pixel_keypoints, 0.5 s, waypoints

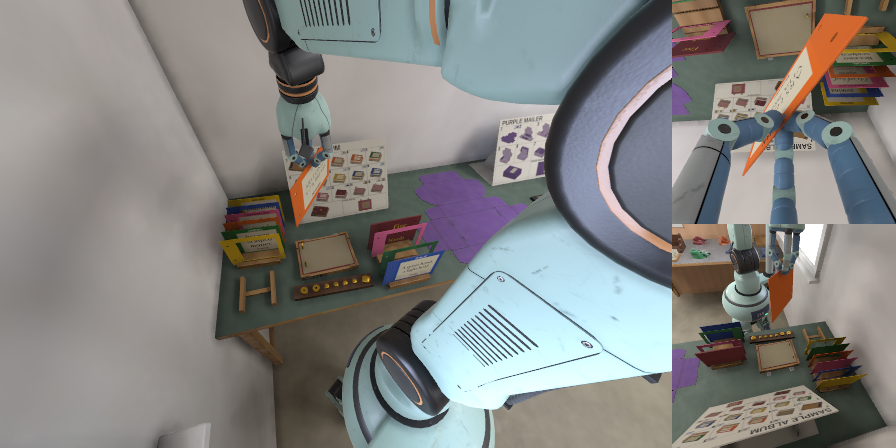R -55 -137 478, 1 44 90, -92 -34 18, 0, tips 0 -10 146, 5 3 146, -6 3 146. Base. Head -43 50. Camera 731, 0 -65 -76

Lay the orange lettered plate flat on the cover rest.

R387370410418425455404427440t500512494i484491489m514492490 B500500500 E501500
